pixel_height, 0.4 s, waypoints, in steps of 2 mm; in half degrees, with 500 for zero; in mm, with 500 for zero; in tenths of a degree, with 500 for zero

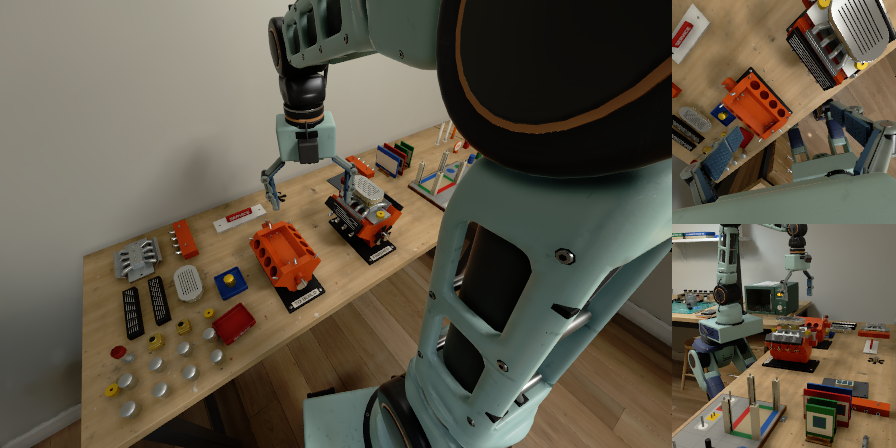R -51 356 415, 0 100 0, 99 0 15, 138. Base. Camera 1391, 0 71 70, 100 0 0

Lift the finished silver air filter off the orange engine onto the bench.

R311202518500500500500 B502466535
